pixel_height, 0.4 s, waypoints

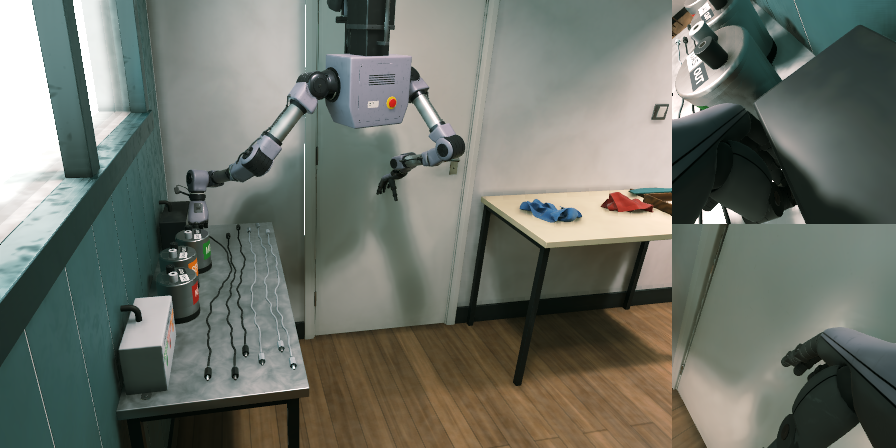R 272 782 2271, -1 100 -1, -61 0 80, 96, tips 15 -12 123, 26 105 124, 5 106 125, -16 106 122, -40 102 103. L -550 811 1820, -10 97 24, -19 -26 95, 10, tips 13 -34 124, 22 -62 126, 5 -57 126, -12 -43 56, -28 -40 51. Base. Camera 878, 1 38 92, 100 -3 0

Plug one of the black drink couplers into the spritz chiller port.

R385194095500500501500t500500500i500500500m500500500r500500500l500500500 L191231072500501504490t507461479i498524490m500521488r500500500l500500500 B500500500
